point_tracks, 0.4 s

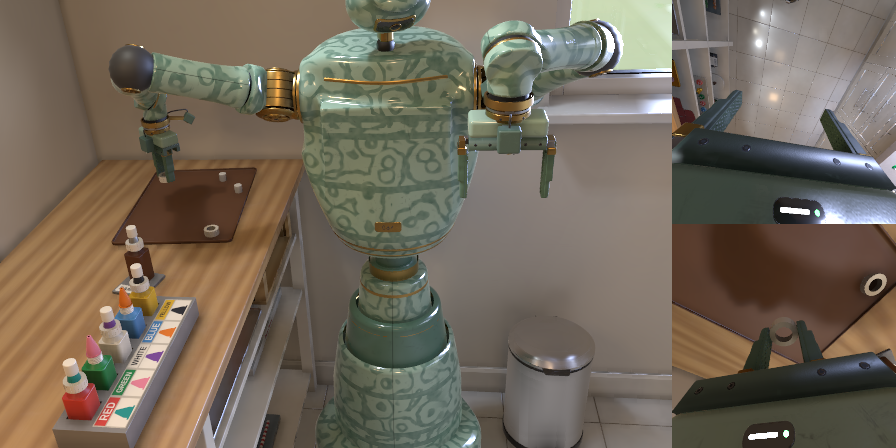R -431 -125 1810, 6 87 49, 68 33 -66, 35. L 257 -55 1097, 6 87 49, 99 0 -14, 110. Base. Camera 1746, -6 -87 -49
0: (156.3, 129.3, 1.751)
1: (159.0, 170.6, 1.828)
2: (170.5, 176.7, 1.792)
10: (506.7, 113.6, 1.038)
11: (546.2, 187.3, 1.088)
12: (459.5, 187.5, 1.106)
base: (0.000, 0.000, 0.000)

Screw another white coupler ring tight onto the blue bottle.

0: (128.5, 136.3, 1.662)
1: (130.8, 180.9, 1.732)
2: (145.7, 184.6, 1.709)
10: (507.0, 113.8, 1.038)
11: (546.4, 187.5, 1.088)
12: (459.7, 187.7, 1.106)
